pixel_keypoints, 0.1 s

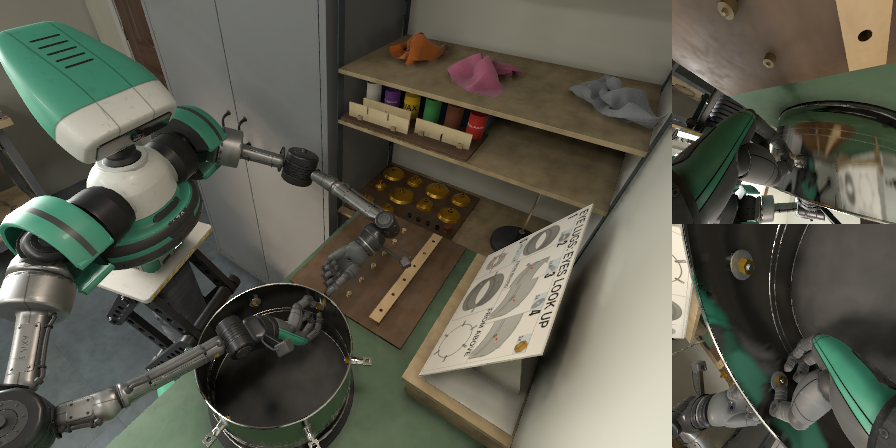R -41 192 856, 54 -56 63, 31 83 47, 10, tips 18 29 107, 17 65 108, 6 43 74, -10 40 66, -21 39 59. L -18 164 881, -55 57 -61, 49 -38 -79, 0, tips 14 -39 124, 17 -53 125, 6 -45 63, -10 -43 56, -22 -42 51. Base. Camera 833, 0 -73 -68

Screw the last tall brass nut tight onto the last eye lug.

R449680501479616504484627497t501500500i500500500m500500500r500500500l501500500 L517554499494600499489601498t502487495i502512496m500500500r500500500l500500500 B500500500
